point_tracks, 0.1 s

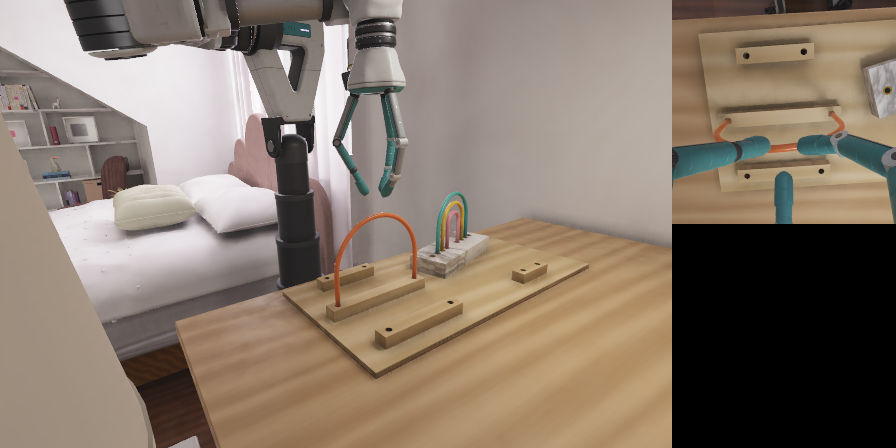R 67 -58 575, 5 96 28, 100 -4 -3, 26, tips 0 -20 199, 16 9 199, -17 9 199. Camera 1135, -4 -96 -28
0: (375.5, 108.8, 0.541)
1: (362.5, 187.4, 0.575)
2: (390.9, 186.2, 0.574)
3: (0.000, -0.020, 0.199)
4: (0.016, 0.009, 0.199)
5: (-0.017, 0.009, 0.199)

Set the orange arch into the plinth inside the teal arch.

0: (373.4, 120.8, 0.542)
1: (360.3, 198.5, 0.576)
2: (388.5, 197.5, 0.574)
4: (0.017, 0.009, 0.199)
